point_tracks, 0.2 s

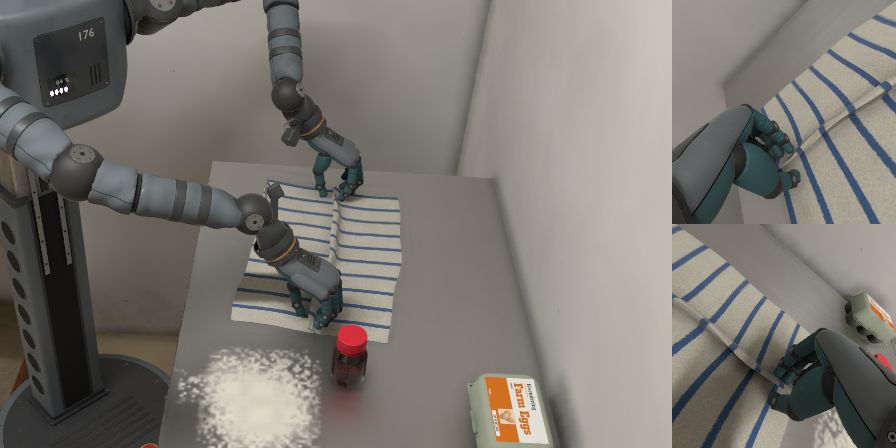R -36 143 1431, -8 79 61, 99 13 -4, 17, tips 15 25 125, 21 58 126, 4 56 125, -12 56 122, -28 58 109. L 1 -61 1695, -8 79 61, -99 -12 3, 21, tips 14 -23 125, 21 -58 126, 4 -60 125, -12 -57 122, -28 -58 109. Camera 1010, 8 -78 -61
0: (318.1, 253.9, 1.358)
1: (302.0, 308.3, 1.432)
2: (324.4, 311.2, 1.430)
3: (0.015, 0.025, 0.125)
4: (0.021, 0.058, 0.126)
5: (0.004, 0.056, 0.125)
6: (-0.012, 0.056, 0.122)
7: (-0.028, 0.058, 0.109)
10: (340.3, 139.7, 1.622)
11: (324.8, 190.6, 1.696)
12: (345.8, 193.1, 1.695)
13: (0.014, -0.023, 0.125)
14: (0.021, -0.058, 0.126)
15: (0.004, -0.060, 0.125)
16: (-0.012, -0.057, 0.122)
17: (-0.028, -0.058, 0.109)

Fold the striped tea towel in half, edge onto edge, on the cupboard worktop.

0: (317.8, 256.6, 1.361)
1: (305.7, 311.3, 1.435)
2: (320.5, 313.2, 1.434)
3: (0.015, 0.034, 0.124)
4: (0.021, 0.052, 0.126)
5: (0.004, 0.051, 0.125)
6: (-0.012, 0.050, 0.122)
7: (-0.028, 0.053, 0.109)
10: (340.2, 141.9, 1.626)
11: (327.9, 192.8, 1.700)
12: (343.0, 194.5, 1.699)
13: (0.015, -0.031, 0.125)
14: (0.021, -0.053, 0.125)
15: (0.004, -0.056, 0.126)
16: (-0.012, -0.052, 0.122)
17: (-0.028, -0.053, 0.109)
